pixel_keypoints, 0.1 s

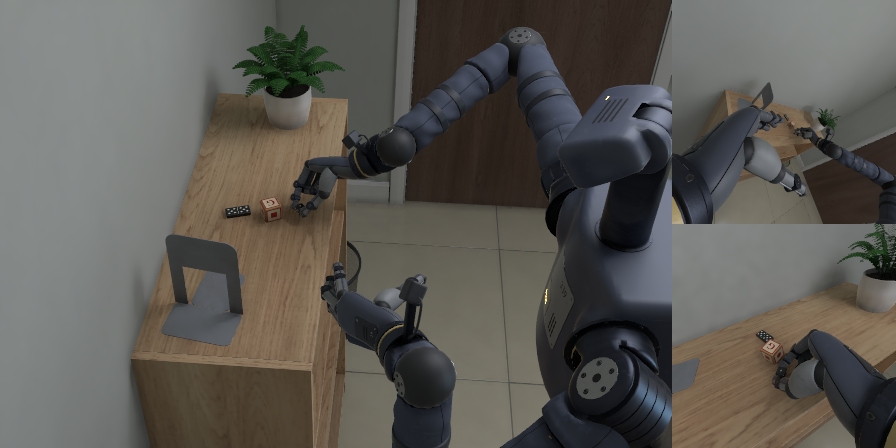R -67 -34 1731, -52 84 16, -64 -51 57, 4, tips 16 33 125, 16 60 126, 7 44 65, -10 42 58, -22 41 53. L 58 73 1262, 27 -44 85, 96 8 -26, 96, tips 15 12 123, 21 -106 124, 4 -106 125, -13 -107 122, -28 -104 102. Camera 1150, 0 -75 -66

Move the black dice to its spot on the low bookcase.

R497395502467478503462470501t501505499i501494499m500500501r500500501l500500500 L519645500
